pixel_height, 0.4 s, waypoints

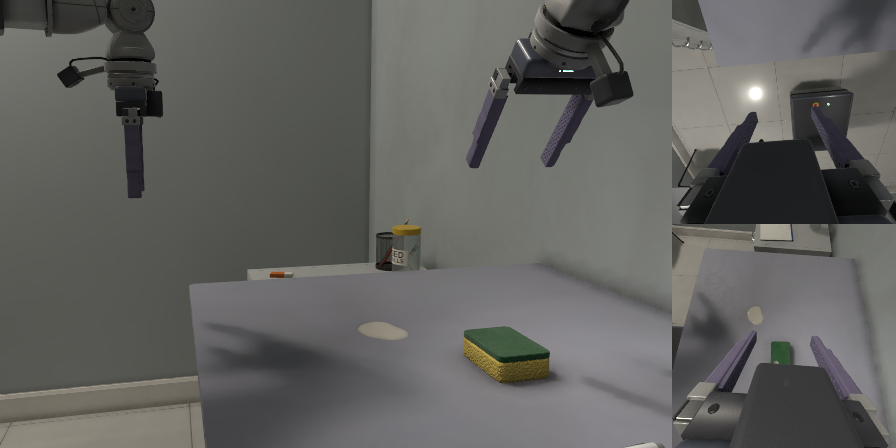R 199 37 700, -12 76 63, 98 0 20, 80. L -286 92 888, 0 100 0, 25 0 -97, 80. Camera 286, 0 16 99, 100 0 0

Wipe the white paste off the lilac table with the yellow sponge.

R508243149498500500500 L139252096
